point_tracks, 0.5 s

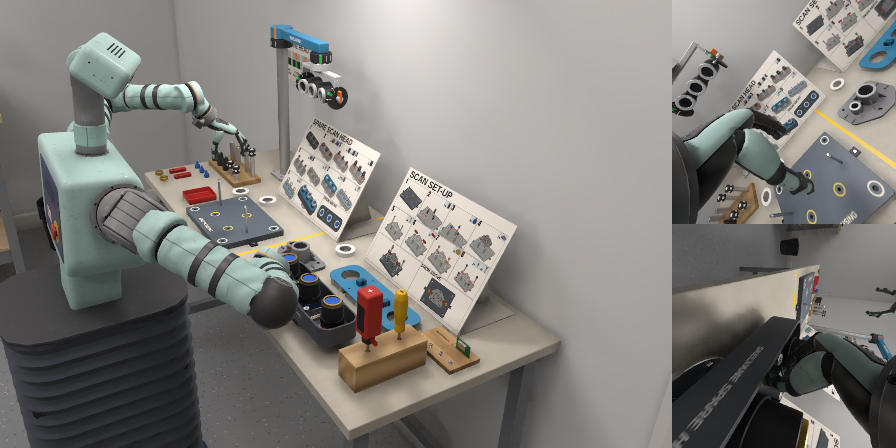R -101 150 1613, 62 46 63, -49 -40 77, 0, tips 13 31 105, 13 50 105, 5 37 54. L -309 -201 1846, -1 89 45, -91 18 -38, 71, tips 13 3 105, 18 -81 106, 3 -82 105. Base. Camera 1746, 1 -89 -46
0: (262.0, 262.2, 1.537)
1: (296.7, 284.2, 1.605)
2: (293.2, 280.5, 1.621)
3: (0.013, 0.031, 0.105)
4: (0.013, 0.050, 0.105)
5: (0.005, 0.037, 0.054)
10: (225.1, 113.1, 1.792)
11: (212.5, 155.6, 1.829)
12: (243.1, 151.1, 1.864)
13: (0.013, 0.003, 0.105)
14: (0.018, -0.081, 0.106)
15: (0.003, -0.082, 0.105)
base: (0.000, 0.000, 0.000)

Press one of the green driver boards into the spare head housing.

0: (266.4, 257.9, 1.538)
1: (296.6, 285.0, 1.606)
2: (293.1, 281.3, 1.621)
3: (0.015, 0.046, 0.100)
4: (0.015, 0.037, 0.100)
5: (0.005, 0.037, 0.053)
10: (225.2, 113.1, 1.792)
11: (212.5, 155.6, 1.829)
12: (243.1, 151.1, 1.864)
13: (0.012, 0.003, 0.104)
